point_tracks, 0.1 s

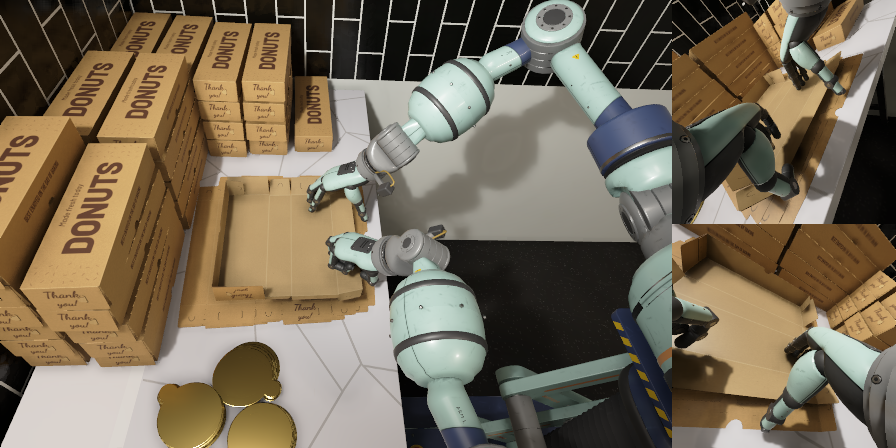R 5 -27 911, -1 65 76, -96 -21 16, 96, tips 15 -12 123, 21 106 124, 4 107 125, -13 107 122. L 26 89 819, -16 58 80, 80 55 -24, 28, tips 17 -17 107, 16 -77 107, 6 -44 74, -10 -40 66. Camera 701, 5 -64 -77
0: (338.1, 169.6, 0.819)
1: (363.1, 216.0, 0.901)
2: (311.9, 205.1, 0.920)
3: (0.015, -0.012, 0.123)
4: (0.021, 0.106, 0.124)
5: (0.004, 0.107, 0.125)
6: (-0.013, 0.107, 0.122)
10: (361.0, 234.4, 0.723)
11: (358.5, 275.5, 0.813)
12: (338.6, 261.4, 0.825)
13: (0.017, -0.017, 0.107)
14: (0.016, -0.077, 0.107)
15: (0.006, -0.044, 0.074)
16: (-0.010, -0.040, 0.066)

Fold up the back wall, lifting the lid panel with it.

0: (338.0, 172.3, 0.827)
1: (363.1, 217.5, 0.907)
2: (315.6, 208.6, 0.928)
5: (0.005, 0.099, 0.127)
10: (360.9, 232.1, 0.719)
11: (358.4, 273.7, 0.810)
12: (338.5, 259.6, 0.821)
13: (0.016, -0.017, 0.106)
14: (0.016, -0.076, 0.107)
